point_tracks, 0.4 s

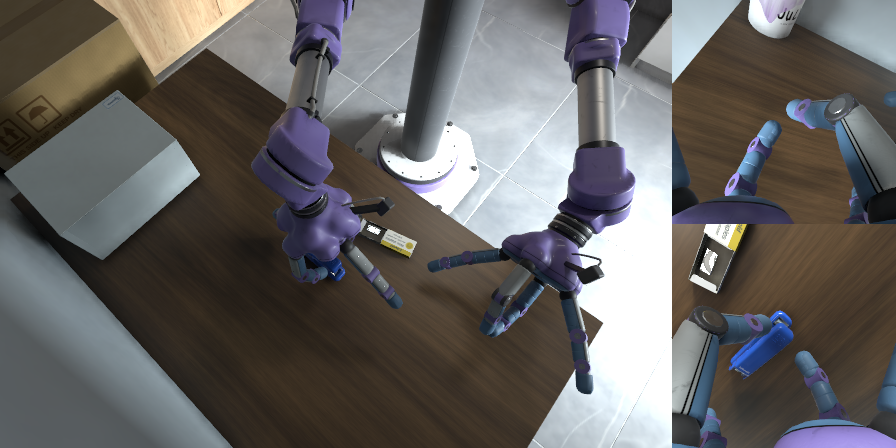R -5 62 745, 19 52 83, -66 69 -28, 44, tips 0 -32 179, 146 0 158, 0 32 179, -146 0 157. L 258 168 668, -59 80 11, -57 -31 -77, 16, tips 0 18 179, 146 0 157, 0 -18 179, -146 0 157. Camera 783, -5 -41 -91
0: (317.4, 223.2, 0.645)
1: (343.5, 244.6, 0.754)
2: (320.3, 269.6, 0.736)
3: (0.000, -0.032, 0.179)
4: (0.146, 0.000, 0.158)
5: (0.000, 0.032, 0.179)
6: (-0.146, 0.000, 0.157)
10: (538.1, 267.2, 0.655)
11: (488.5, 323.5, 0.654)
12: (494.4, 326.0, 0.682)
13: (0.000, 0.018, 0.179)
14: (0.146, 0.000, 0.157)
15: (0.000, -0.018, 0.179)
16: (-0.146, 0.000, 0.157)

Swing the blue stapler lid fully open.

0: (316.9, 224.1, 0.647)
1: (342.9, 245.4, 0.756)
2: (319.3, 270.1, 0.738)
4: (0.145, 0.000, 0.158)
5: (0.000, 0.032, 0.178)
10: (537.8, 266.9, 0.658)
11: (489.0, 323.4, 0.656)
12: (494.8, 326.0, 0.684)
15: (0.000, -0.018, 0.178)
16: (-0.147, -0.001, 0.157)
